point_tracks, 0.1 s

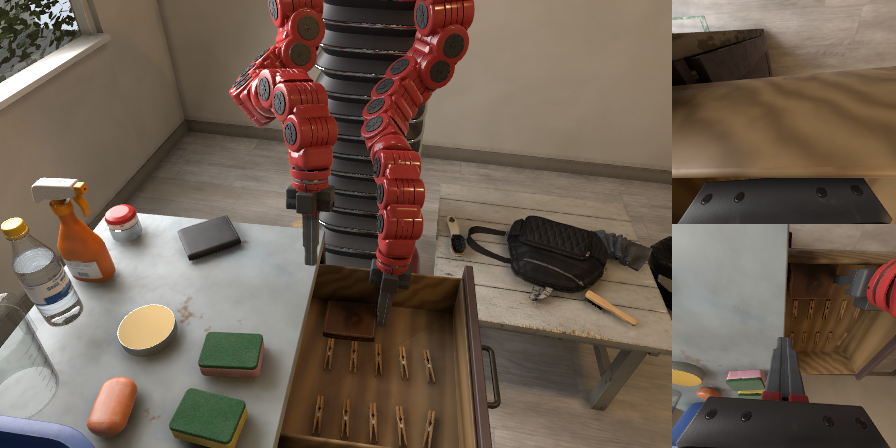R -47 64 882, -1 95 32, 98 8 -19, 0. L 99 206 1017, -10 89 45, 99 15 -7, 0. Camera 1524, 0 -75 -66
0: (309.7, 195.1, 0.843)
1: (304.8, 256.6, 0.884)
2: (315.2, 257.6, 0.880)
10: (389.6, 272.1, 0.963)
11: (385.4, 319.6, 1.016)
12: (376.2, 318.0, 1.018)

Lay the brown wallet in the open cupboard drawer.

0: (276.6, 192.4, 0.844)
1: (273.4, 252.1, 0.893)
2: (283.4, 253.4, 0.888)
10: (373.4, 270.5, 0.967)
11: (370.0, 318.0, 1.020)
12: (360.8, 316.5, 1.021)
